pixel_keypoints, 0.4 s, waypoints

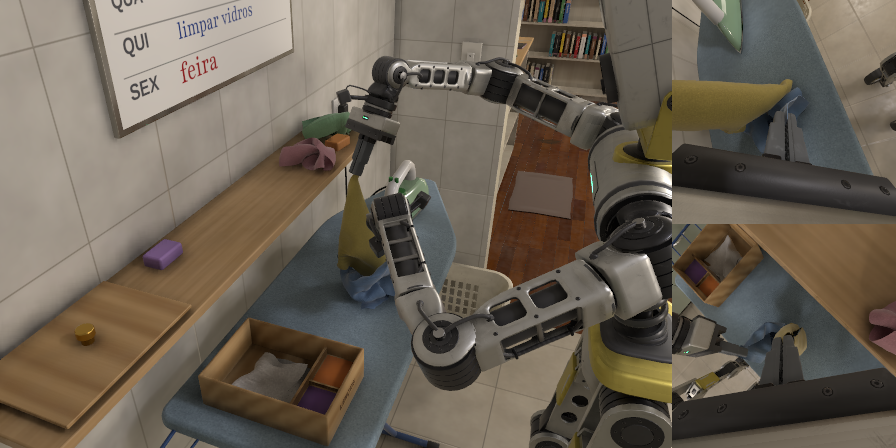R 44 -116 1172, -33 92 21, -57 -37 73, 1. L 121 63 1154, 12 40 91, 52 75 -40, 2. Base. Camera 1653, -2 -87 -50

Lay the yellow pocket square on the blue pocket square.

R539372481520454493515449488 L584596485581622490575604490
